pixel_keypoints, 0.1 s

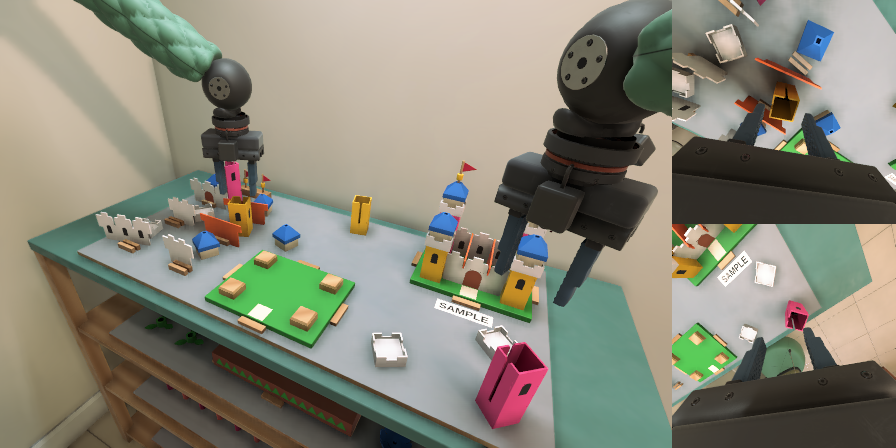R 212 57 372, -5 86 50, 66 41 -63, 53. L -209 -76 740, -5 86 50, 100 6 0, 53. Base. Camera 441, 5 -86 -51

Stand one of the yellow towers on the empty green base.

R741479506671593519726661490 L396363500419447500385444500 B500500500
